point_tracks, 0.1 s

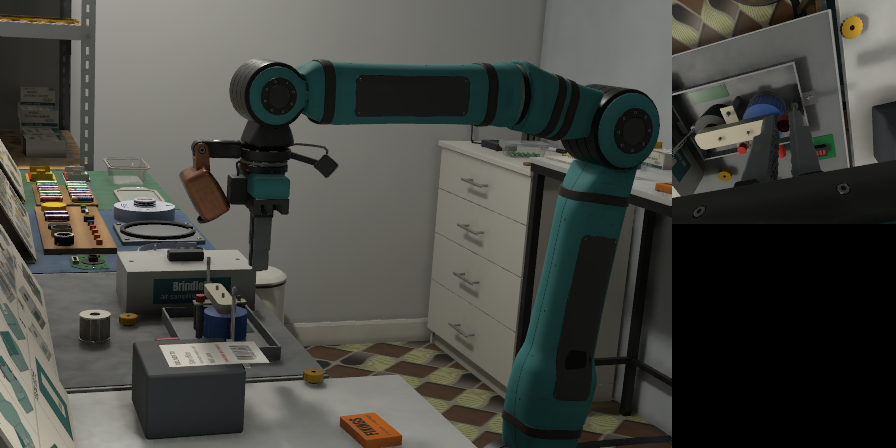R -104 47 1376, -7 98 21, 29 22 -93, 11. Base. Camera 465, 6 -98 -20
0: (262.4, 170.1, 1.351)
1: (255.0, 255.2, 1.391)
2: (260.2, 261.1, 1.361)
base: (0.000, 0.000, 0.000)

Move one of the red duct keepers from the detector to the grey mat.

0: (273.4, 205.5, 1.314)
1: (266.8, 293.4, 1.348)
2: (270.1, 297.7, 1.329)
